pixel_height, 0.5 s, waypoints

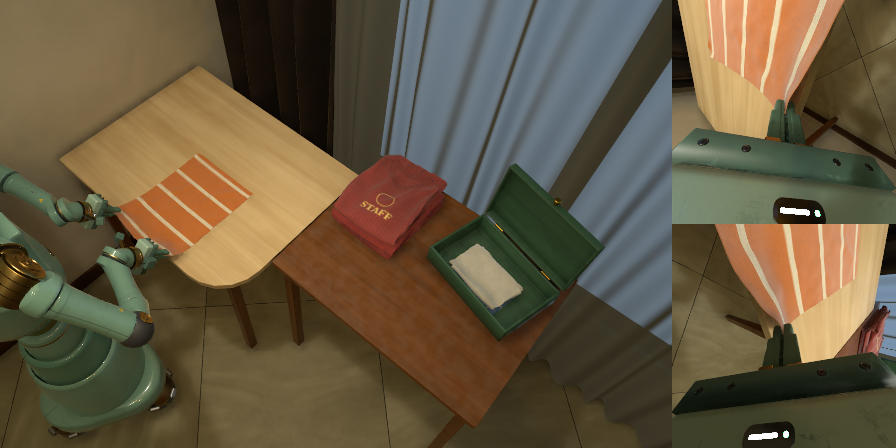R -541 1562 873, 45 73 52, 48 -69 54, 2. L -736 1564 1041, 45 73 51, -48 68 -55, 2. Base. Camera 1615, 1 84 54, 100 -2 0

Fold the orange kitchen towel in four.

R162241107475500522498 L113198105474500522498 B500500500
